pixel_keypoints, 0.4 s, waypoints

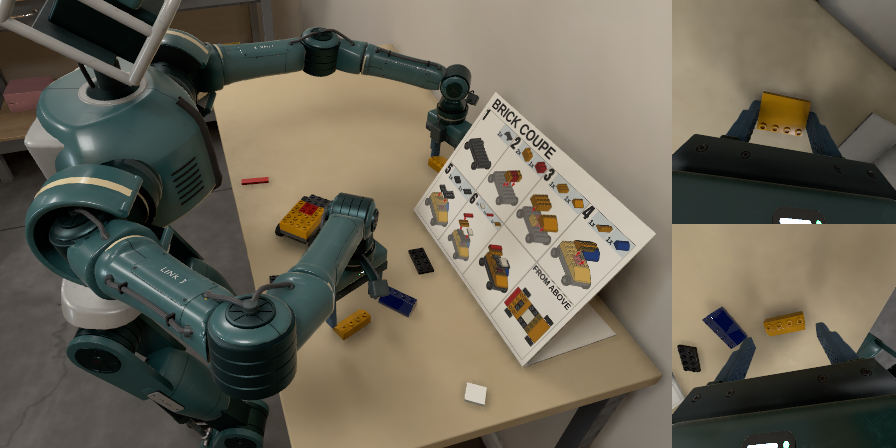R 29 140 933, 2 73 68, -78 44 -45, 86. L 262 -150 1296, 3 73 68, 55 56 -63, 63. Base. Camera 1661, -1 -73 -69

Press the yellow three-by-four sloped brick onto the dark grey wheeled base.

R516548500 L606337486611414489590392485 B500500500
